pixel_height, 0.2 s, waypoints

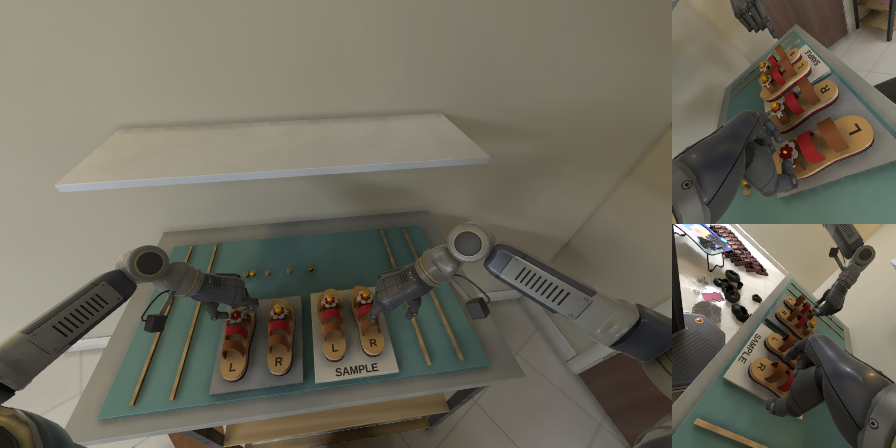R 120 531 277, 0 100 0, -99 0 -12, 43, tips 15 7 125, 15 87 125, 7 43 74, -10 40 66, -22 39 59. L -237 584 310, 0 100 1, -97 0 -23, 17, tips 17 -24 107, 17 -69 108, 6 -44 73, -10 -40 63, -21 -39 56. Base. Camera 669, 0 68 73, 100 0 0

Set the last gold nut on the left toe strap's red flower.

R390316139500500500499t500499500m500500500r500500500l500500500 L236314085500500500501t499500500i500500500m500500501r500500502l500500502 B500500500
